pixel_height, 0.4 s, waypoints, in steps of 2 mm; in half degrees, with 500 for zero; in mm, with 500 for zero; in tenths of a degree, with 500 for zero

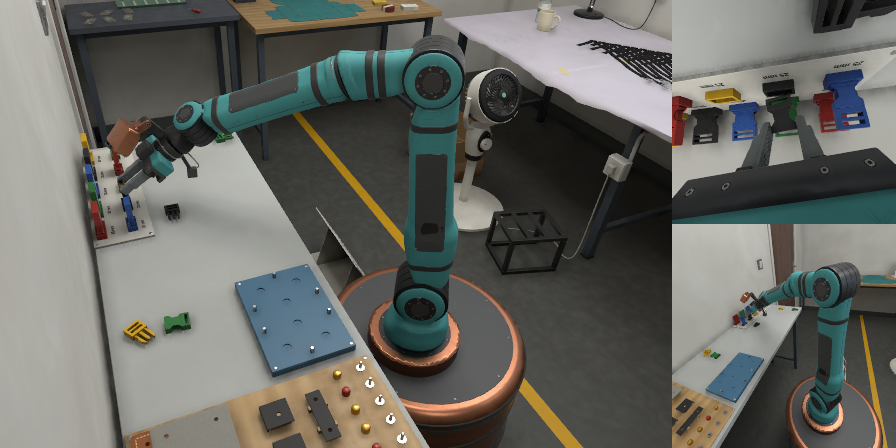R -470 710 1068, -76 58 -28, 41 10 -91, 33. Base. Camera 1632, 2 60 80, 100 -4 0

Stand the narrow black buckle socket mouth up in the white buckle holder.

R124184458499500500490 B500500500
